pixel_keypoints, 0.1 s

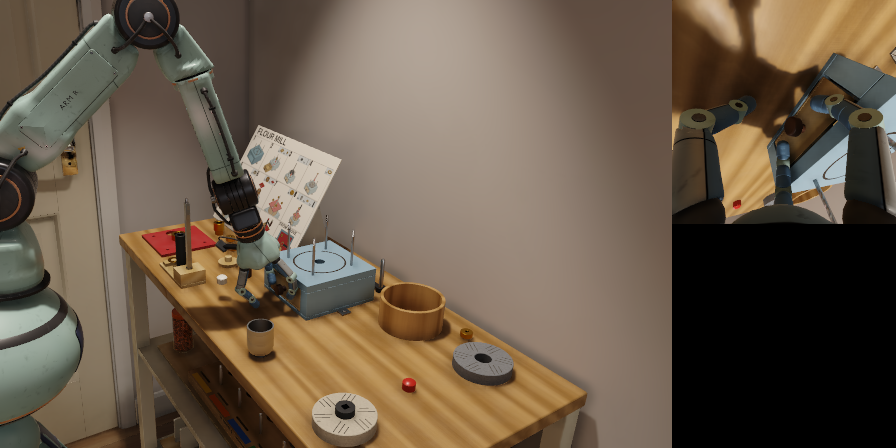R -136 144 1287, 23 82 53, 79 -48 39, 70, tips 0 -44 146, 38 20 146, -38 20 146. Base. Camera 641, 5 -93 -36

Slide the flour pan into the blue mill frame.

R420532501419616500455581502t500500500i500502500m500502500 B500500500
